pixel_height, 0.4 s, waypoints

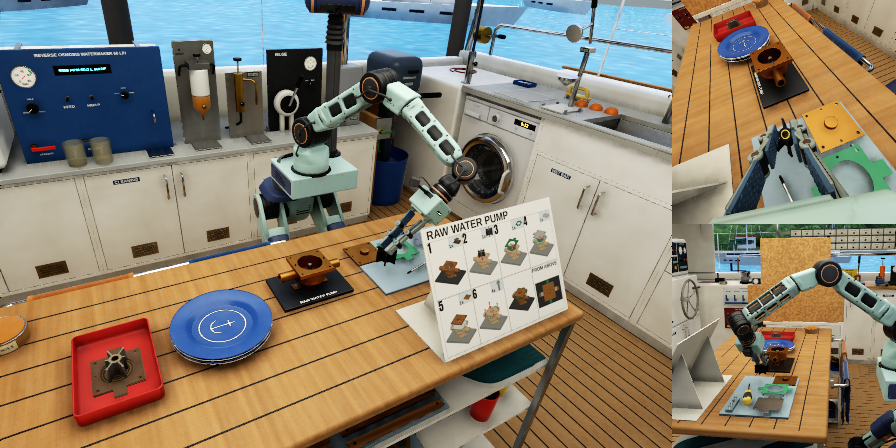R 180 644 1014, -66 71 -24, -34 0 94, 23. Base. Camera 745, 2 50 87, 100 -5 0

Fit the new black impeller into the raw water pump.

R376225167500496500499 B500500500
